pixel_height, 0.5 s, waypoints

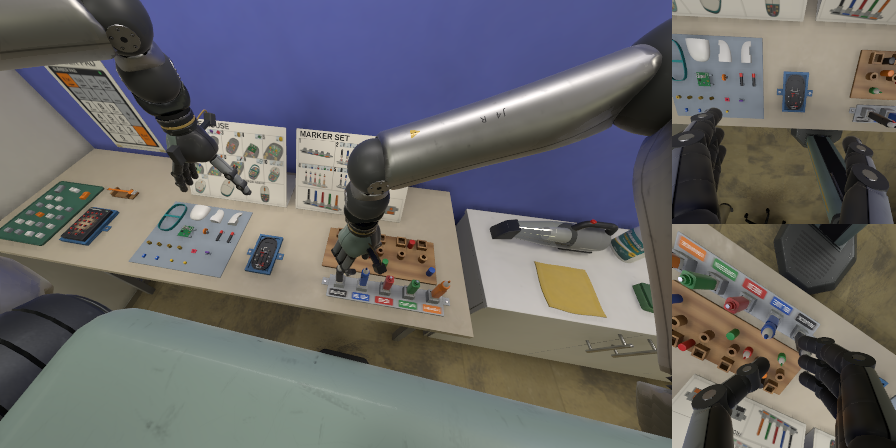R 54 515 261, 1 100 1, -89 1 -45, 31, tips 0 -25 145, 23 24 147, 0 23 147, -23 23 146. L -286 379 388, 0 100 0, 98 0 -21, 126, tips 0 76 145, 23 -74 147, 0 -74 147, -23 -74 147. Base. Camera 708, 0 81 58, 100 0 0

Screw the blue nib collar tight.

R363260189500421500499t500500501i500500500m500501500r500500500 L215183329499500500500 B500500500
